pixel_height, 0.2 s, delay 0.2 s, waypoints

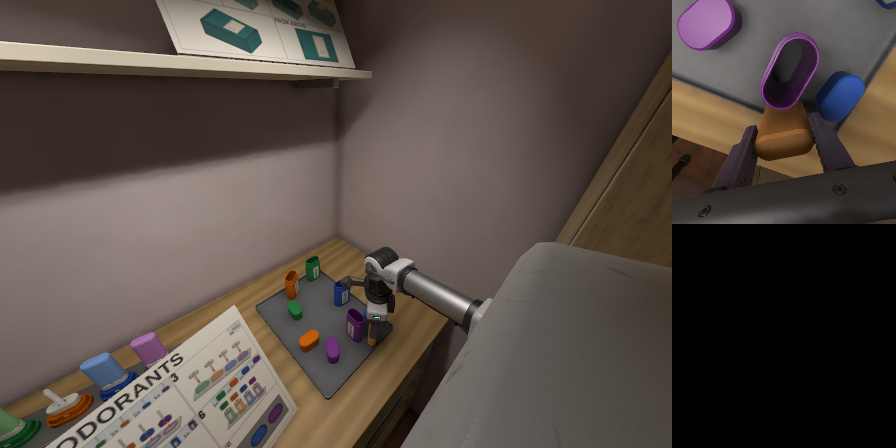R 106 566 399, 0 100 0, 16 0 99, 50. Base. Head -42 31. Camera 651, 0 51 86, 100 0 0

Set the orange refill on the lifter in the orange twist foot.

R371296192500500500496 B500500500
